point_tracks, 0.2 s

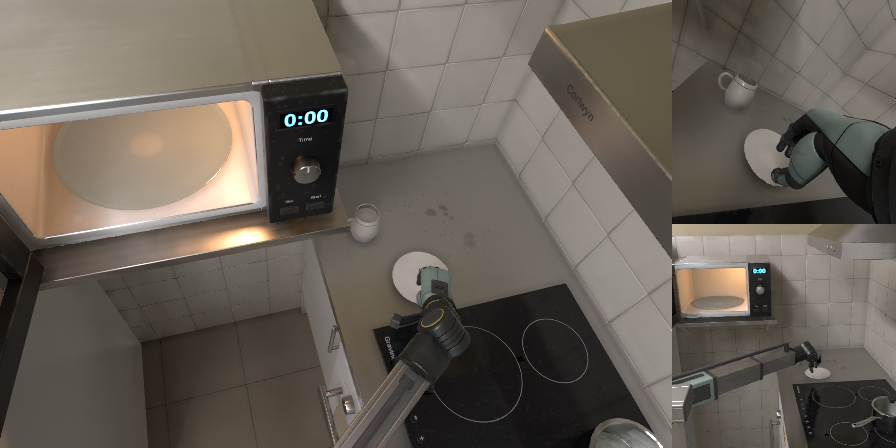R 192 151 1091, -3 32 95, 21 -93 32, 25, tips 15 27 124, 23 67 126, 6 67 126, -10 40 66. Camera 1045, 8 -56 -83
0: (433.1, 279.4, 0.977)
1: (419.7, 300.5, 1.084)
2: (422.9, 280.8, 1.098)
3: (0.015, 0.027, 0.124)
4: (0.023, 0.067, 0.126)
5: (0.006, 0.067, 0.126)
6: (-0.010, 0.040, 0.066)

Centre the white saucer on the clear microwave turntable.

0: (431.5, 282.9, 1.003)
1: (418.6, 303.2, 1.110)
2: (421.7, 283.8, 1.124)
3: (0.015, 0.026, 0.124)
6: (-0.010, 0.041, 0.066)
